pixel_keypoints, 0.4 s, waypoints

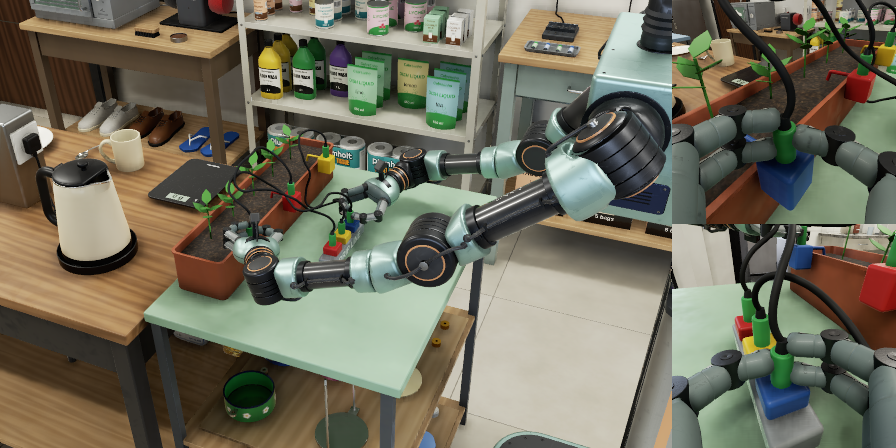R 27 -20 1736, -72 51 -48, -70 -45 56, 7, tips 0 -14 129, 12 9 131, -12 10 131. L -180 9 1579, -23 -39 89, 97 -6 22, 7, tips 0 13 129, 12 -10 131, -12 -11 132. Base. Camera 1827, -2 -83 -55

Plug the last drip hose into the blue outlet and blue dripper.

R546449501514492503507486501t500522484i500482487m500480487 L422545502419509502410511503t500479484i500521486m500523485 B500500500
